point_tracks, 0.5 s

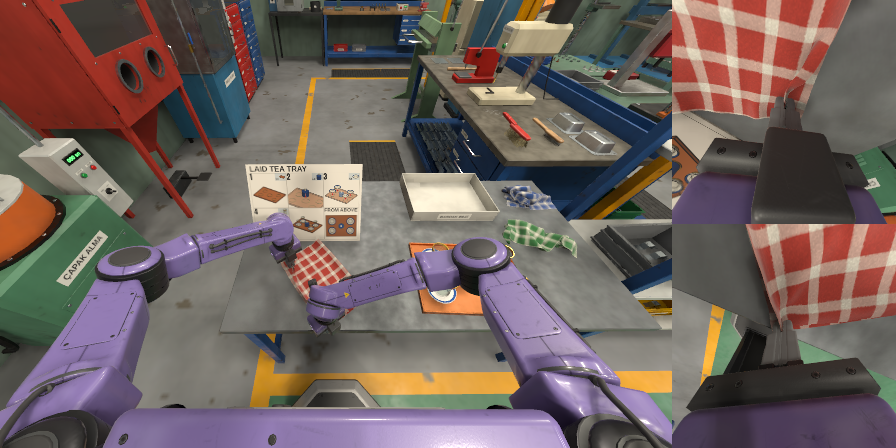R -26 314 686, 0 64 77, 79 -47 39, 2. L -170 144 829, 0 64 76, -80 46 -39, 3. Base. Head 0 50. Camera 1542, 0 -64 -77
0: (325.1, 312.6, 0.594)
1: (323.7, 327.8, 0.682)
2: (329.4, 323.2, 0.690)
10: (283.4, 243.3, 0.737)
11: (286.4, 263.6, 0.824)
12: (291.8, 260.3, 0.833)
base: (0.000, 0.000, 0.000)
head: (0.002, 0.872)

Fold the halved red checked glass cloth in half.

0: (312.0, 315.2, 0.591)
1: (311.9, 328.9, 0.681)
2: (318.2, 326.6, 0.685)
10: (296.8, 236.6, 0.756)
11: (297.9, 256.4, 0.845)
12: (303.7, 254.7, 0.850)
